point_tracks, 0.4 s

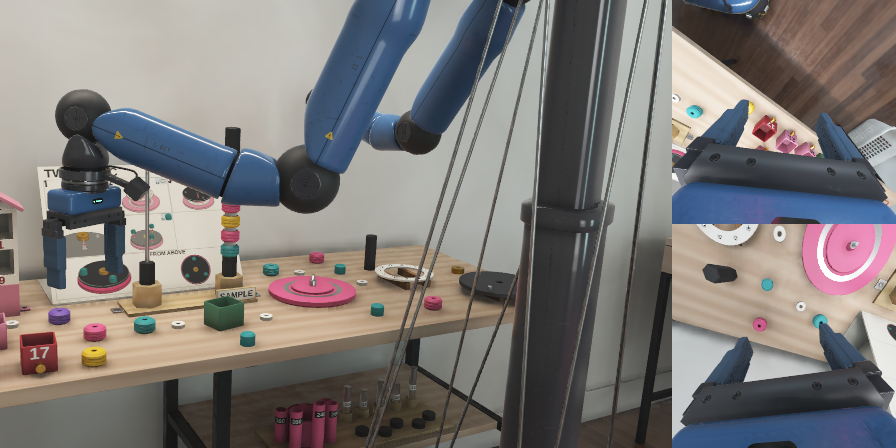R -48 -76 1829, -6 98 21, -51 15 -85, 94. L -362 69 1073, -6 98 21, -51 15 -85, 94. Base. Camera 1273, 6 -98 -21
0: (318.2, 143.8, 1.804)
1: (327.5, 189.6, 1.877)
2: (303.0, 195.1, 1.781)
10: (84.1, 188.9, 1.048)
11: (52.7, 279.0, 1.025)
12: (115.3, 262.7, 1.121)
base: (0.000, 0.000, 0.000)

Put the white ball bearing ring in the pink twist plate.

0: (320.1, 145.9, 1.801)
1: (329.6, 191.7, 1.874)
2: (304.8, 197.2, 1.778)
10: (83.5, 189.4, 1.048)
11: (52.1, 279.5, 1.024)
12: (114.7, 263.1, 1.121)
